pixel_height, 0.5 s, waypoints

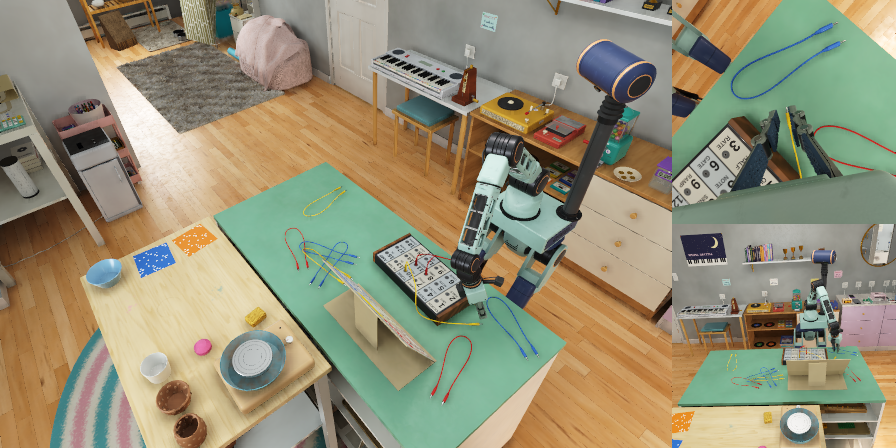R 421 1259 875, 33 94 2, 6 0 -100, 19. Base. Camera 1342, -4 68 73, 100 6 0

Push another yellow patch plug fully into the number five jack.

R480312072500497498500 B500500500
